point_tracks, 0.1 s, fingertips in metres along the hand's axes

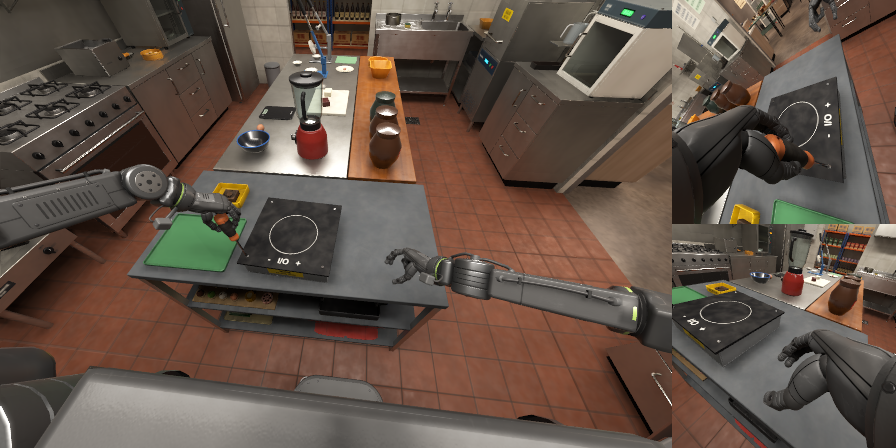R 153 126 602, -52 57 64, -11 -78 61, 44, tips 13 11 105, 20 68 105, 6 68 105, -8 34 55, -18 33 50. L -292 5 598, -3 62 78, -88 36 -32, 25, tips 13 -19 104, 20 -56 105, 5 -57 105, -9 -36 47, -18 -35 43. Base. Head 6 52. Camera 723, 0 -62 -78
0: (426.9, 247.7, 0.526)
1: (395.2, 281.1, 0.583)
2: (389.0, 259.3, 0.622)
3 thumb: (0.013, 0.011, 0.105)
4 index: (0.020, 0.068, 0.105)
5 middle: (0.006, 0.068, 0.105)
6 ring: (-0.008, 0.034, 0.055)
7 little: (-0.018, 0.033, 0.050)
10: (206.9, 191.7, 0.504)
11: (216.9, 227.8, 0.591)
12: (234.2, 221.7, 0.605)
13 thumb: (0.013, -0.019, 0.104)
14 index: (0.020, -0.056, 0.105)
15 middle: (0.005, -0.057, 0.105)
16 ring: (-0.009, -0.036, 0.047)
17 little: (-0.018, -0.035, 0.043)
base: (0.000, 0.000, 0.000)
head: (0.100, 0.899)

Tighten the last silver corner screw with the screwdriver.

0: (426.8, 247.6, 0.526)
1: (395.2, 281.0, 0.583)
2: (388.9, 259.3, 0.622)
6 ring: (-0.008, 0.034, 0.054)
10: (207.1, 191.8, 0.505)
11: (221.7, 224.3, 0.600)
12: (232.6, 224.7, 0.599)
13 thumb: (0.013, -0.038, 0.098)
14 index: (0.019, -0.048, 0.103)
15 middle: (0.005, -0.047, 0.102)
16 ring: (-0.009, -0.036, 0.046)
